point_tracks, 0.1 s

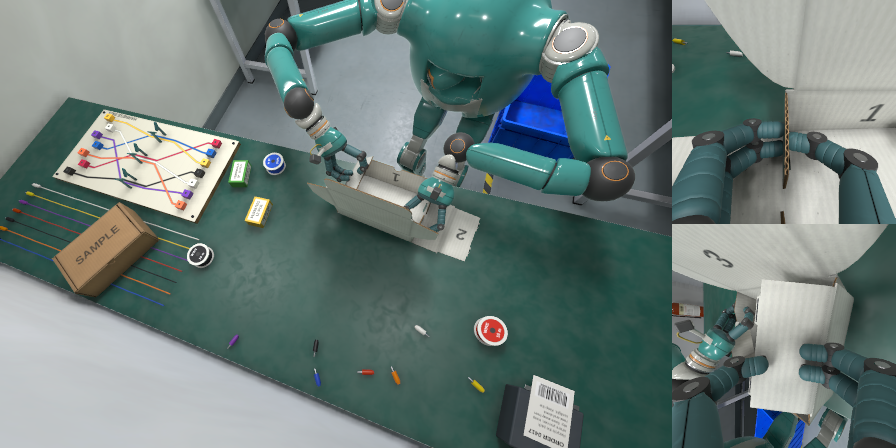R 55 -131 838, 61 68 40, -64 14 75, 29, tips 0 -24 129, 12 23 131, -12 22 130. L 216 19 826, -37 89 28, -85 -45 29, 0, tips 0 9 128, 12 -7 128, -12 -6 131. Base. Camera 824, -12 -39 -91
0: (327.6, 140.0, 0.790)
1: (361.6, 172.4, 0.819)
2: (349.0, 177.1, 0.856)
3: (0.000, -0.024, 0.129)
4: (0.012, 0.023, 0.131)
5: (-0.012, 0.022, 0.130)
10: (436.6, 189.2, 0.792)
11: (412.4, 228.6, 0.829)
12: (419.3, 231.9, 0.823)
13: (0.000, 0.009, 0.128)
14: (0.012, -0.007, 0.128)
15: (-0.012, -0.006, 0.131)
base: (0.000, 0.000, 0.000)

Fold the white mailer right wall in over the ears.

0: (324.5, 141.3, 0.799)
1: (357.1, 174.1, 0.833)
2: (343.9, 178.0, 0.871)
5: (-0.012, 0.027, 0.132)
10: (435.1, 191.2, 0.804)
11: (411.5, 230.0, 0.841)
12: (418.3, 233.3, 0.835)
13: (0.000, -0.005, 0.118)
14: (0.012, 0.007, 0.121)
15: (-0.012, 0.008, 0.122)
